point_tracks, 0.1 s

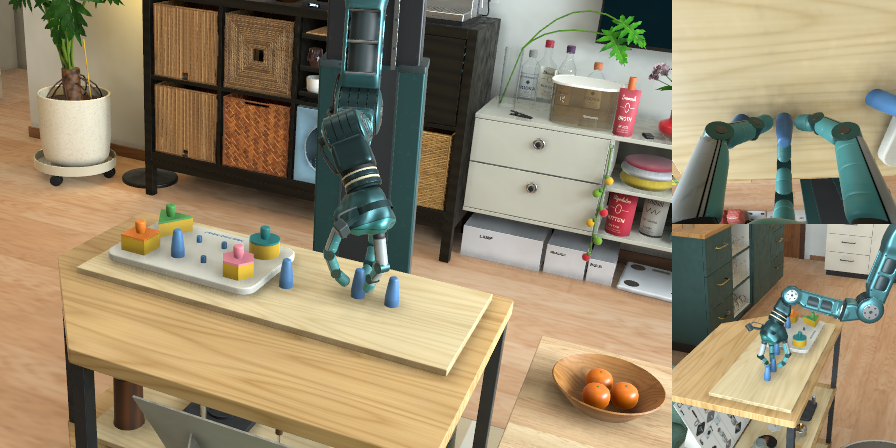R 39 90 1387, -7 92 38, -57 -35 75, 30, tips 0 -24 152, 20 12 152, -20 12 152. Base. Camera 647, 7 -92 -38
0: (364.4, 209.7, 1.342)
1: (367.4, 283.0, 1.368)
2: (349.6, 271.0, 1.406)
3: (0.000, -0.024, 0.152)
4: (0.020, 0.012, 0.152)
5: (-0.020, 0.012, 0.152)
base: (0.000, 0.000, 0.000)

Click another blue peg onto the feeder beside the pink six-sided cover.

0: (364.3, 209.9, 1.342)
1: (367.0, 283.0, 1.369)
2: (349.7, 271.4, 1.405)
3: (0.000, -0.021, 0.152)
4: (0.019, 0.011, 0.152)
5: (-0.018, 0.011, 0.152)
